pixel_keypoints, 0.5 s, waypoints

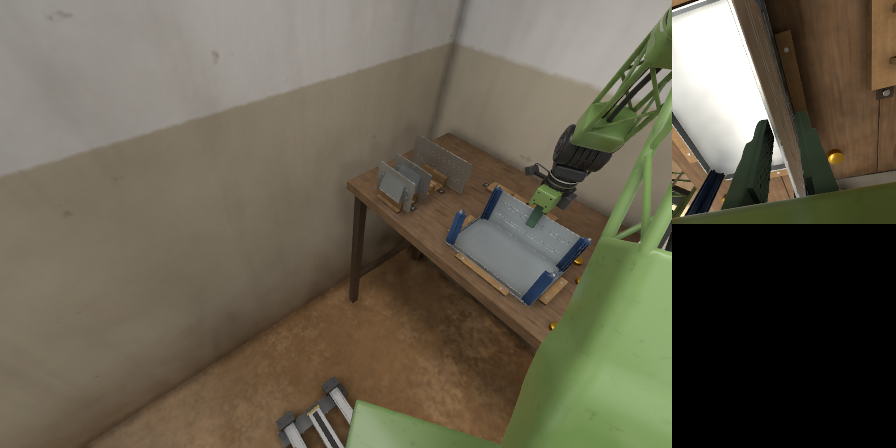R 544 -1 860, 0 69 73, 81 -43 41, 24. Camera 706, 0 -69 -73

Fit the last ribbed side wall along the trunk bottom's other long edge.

R717413466690473470699463470
